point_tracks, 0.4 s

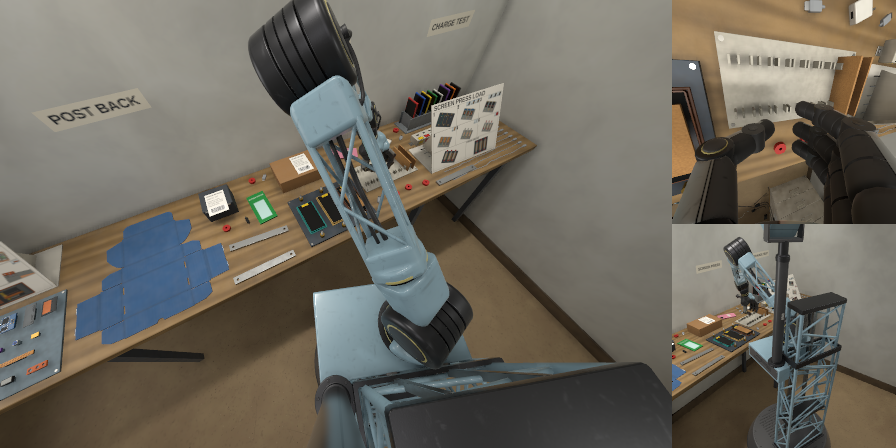R 186 -259 979, 35 33 88, 81 -58 -10, 24, tips 0 -25 176, 30 23 178, 0 22 178, -30 23 178. Base. Camera 805, 0 -53 -85
0: (372.1, 146.5, 0.874)
1: (373.5, 166.7, 0.982)
2: (381.8, 160.6, 0.977)
3: (0.000, -0.025, 0.176)
4: (0.030, 0.023, 0.178)
5: (0.000, 0.022, 0.178)
6: (-0.030, 0.023, 0.178)
base: (0.000, 0.000, 0.000)

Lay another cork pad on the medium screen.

0: (390.1, 134.5, 0.908)
1: (389.6, 154.9, 1.016)
2: (396.5, 150.0, 1.013)
3: (0.000, -0.022, 0.176)
4: (0.030, 0.021, 0.178)
5: (0.000, 0.020, 0.178)
6: (-0.030, 0.021, 0.178)
